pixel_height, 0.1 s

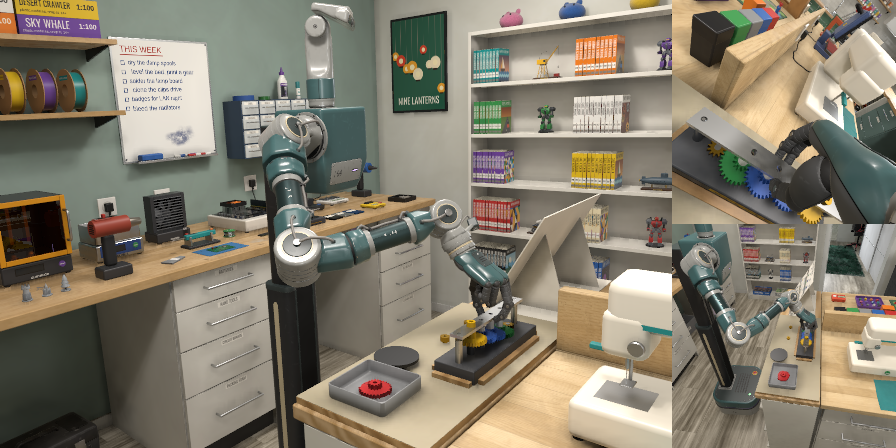R 304 443 1135, -1 100 0, 75 1 -66, 23, tips 15 29 124, 24 67 125, 7 67 125, -10 43 56, -22 41 51. Base. Camera 550, -1 20 98, 100 5 0

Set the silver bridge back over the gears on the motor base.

R488314103500500500485t501514496i499494499m500494497r500500500l500500500 B500500500
